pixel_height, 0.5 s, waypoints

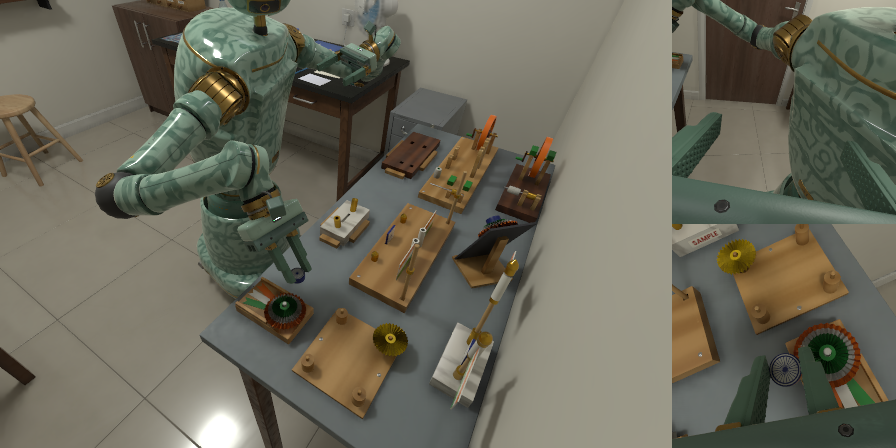R -53 500 413, 44 79 -42, -70 1 -71, 28. L 6 366 1042, -75 25 -61, -63 -4 77, 110. Camera 597, 2 68 74, 100 -4 0

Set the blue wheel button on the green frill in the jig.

R283296075499506500473 L333073230
